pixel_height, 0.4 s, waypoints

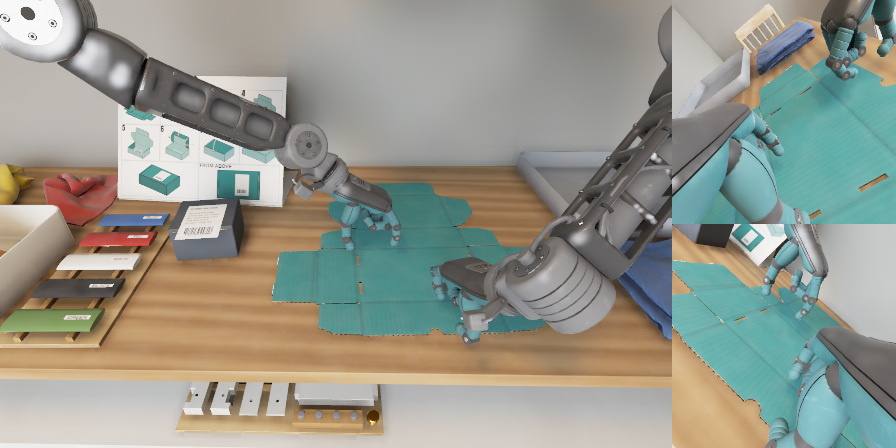R 166 441 406, -4 99 14, -27 -15 95, 29, tips 16 17 107, 16 78 108, 6 44 74, -10 40 66. L 61 421 571, 9 100 0, -100 9 -4, 43, tips 15 -7 124, 15 -88 125, 6 -43 74, -10 -40 66. Base. Camera 471, -1 55 83, 100 1 0

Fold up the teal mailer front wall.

R448314030500500500499t500500500i500500500m500500500r500500500 L383247040500503510504t499503499i500498499m500500500r501500501 B500500500
